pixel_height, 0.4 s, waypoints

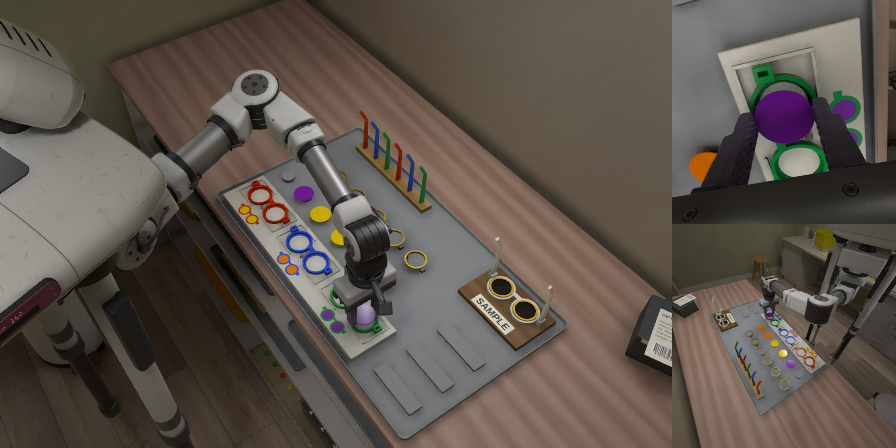R 43 1083 695, 0 100 0, -83 0 -56, 46. Base. Camera 1134, -1 76 65, 100 1 0

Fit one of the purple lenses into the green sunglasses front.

R363313046500500500499
